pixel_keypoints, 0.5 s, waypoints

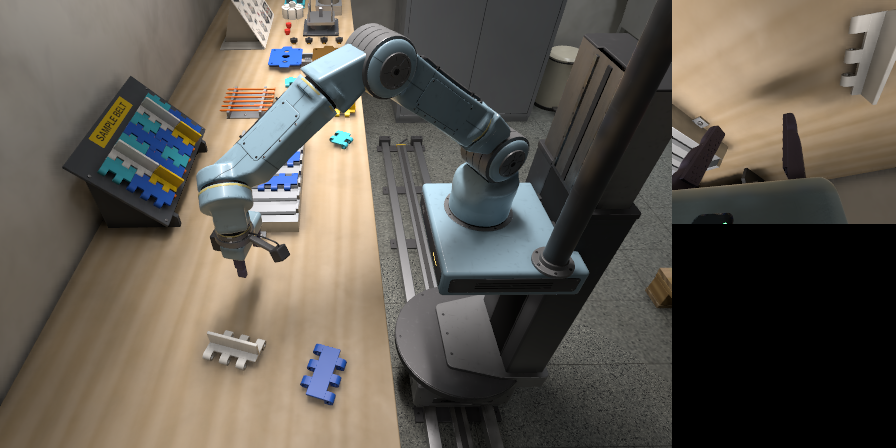R -178 87 853, 1 73 68, -21 67 -71, 72. Base. Camera 738, -1 -73 -68

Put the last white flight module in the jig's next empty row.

R375591386401626400377690393 B500500500
